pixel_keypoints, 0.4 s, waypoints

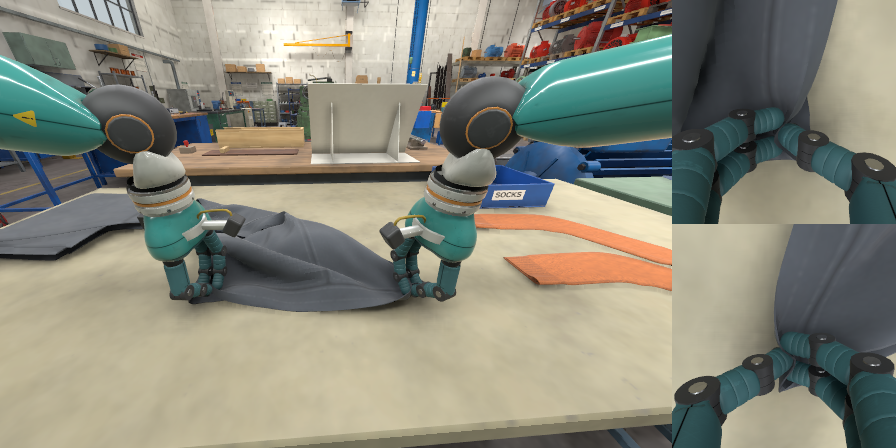R 118 96 358, -7 82 57, -43 -54 72, 0, tips 0 -2 141, 12 6 144, -12 6 144. L -199 97 370, 0 82 57, -4 57 -82, 0, tips 0 5 141, 12 -8 144, -12 -8 144. Base. Head -4 27. Camera 270, 0 -89 -45

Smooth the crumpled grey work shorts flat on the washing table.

R603495503582602500573587500t500518489i500483491m500482491 L341494503364608470377576523t500518504i500486503m500485502 B500500500
